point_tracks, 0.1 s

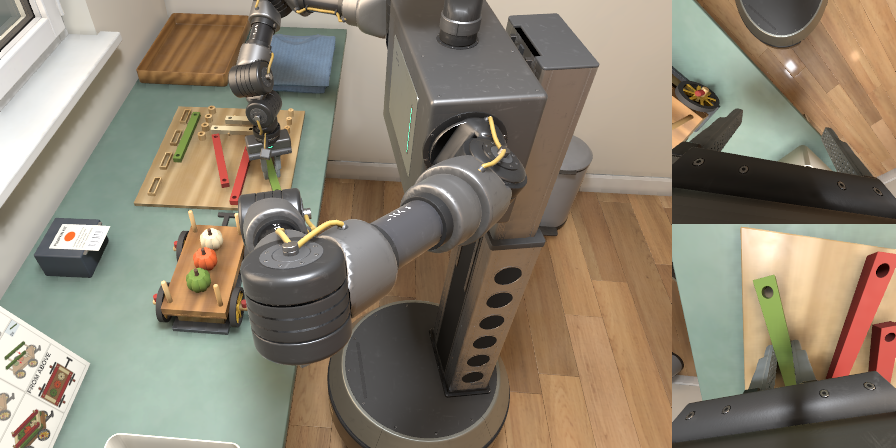R -173 -137 1489, 1 69 72, -96 20 -18, 21. L -81 190 960, 0 69 72, 49 63 -60, 110. Base. Camera 1761, 0 -69 -72
0: (266.5, 136.2, 1.402)
1: (278.2, 170.6, 1.492)
2: (263.3, 173.4, 1.485)
10: (283.4, 290.5, 0.873)
11: (305.5, 361.4, 0.920)
12: (272.3, 305.4, 0.999)
base: (0.000, 0.000, 0.000)

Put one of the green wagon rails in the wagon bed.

0: (265.5, 132.5, 1.391)
1: (273.5, 168.2, 1.480)
2: (266.2, 169.5, 1.476)
10: (283.4, 290.4, 0.873)
11: (305.5, 361.4, 0.920)
12: (272.4, 305.4, 0.999)
